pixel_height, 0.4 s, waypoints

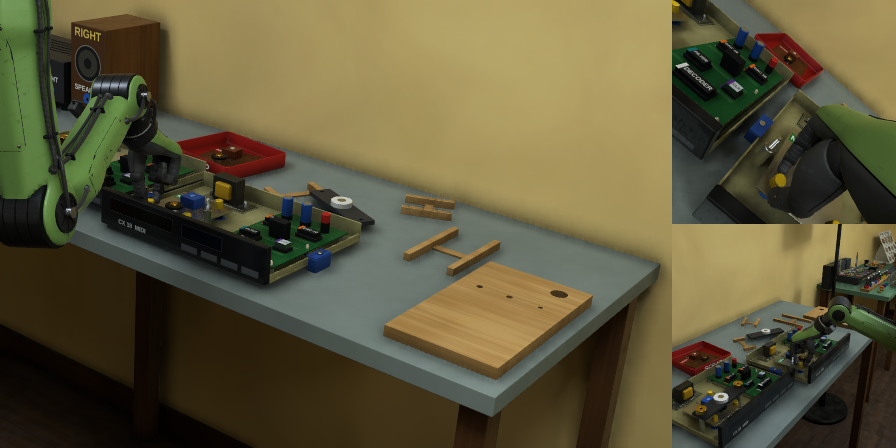R -248 647 1695, 0 100 0, 45 0 89, 8, tips 15 31 124, 16 63 125, 6 45 63, -11 43 56. Base. Camera 682, 3 37 93, 100 -8 0

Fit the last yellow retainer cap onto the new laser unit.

R150194041500501499501t500499500i500500500m500499509r501498509 B500500500
